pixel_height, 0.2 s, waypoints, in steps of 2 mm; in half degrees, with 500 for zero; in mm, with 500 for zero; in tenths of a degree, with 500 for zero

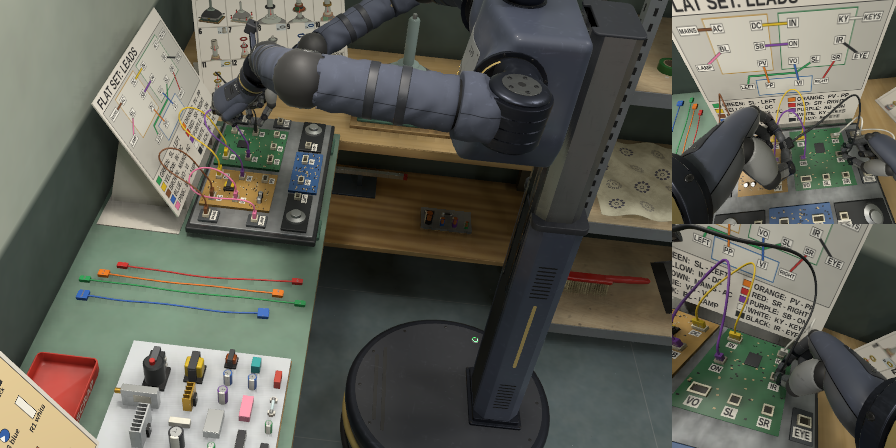R -119 1061 1600, -12 94 -33, -98 -6 18, 0, tips 15 38 124, 16 56 125, 7 45 63, -10 43 56, -22 42 51. L -146 943 1448, 18 84 51, 95 -29 14, 5, tips 18 -32 106, 18 -59 108, 7 -45 63, -10 -43 56, -22 -42 51. Base. Camera 1899, 5 65 76, 100 -7 0

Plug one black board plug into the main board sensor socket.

R255121416500501500500t501510496i502489496m500500500r500500500l501499501 L238112478500500500495t500496498i501506497m500501501r500500499l501501501 B500500500
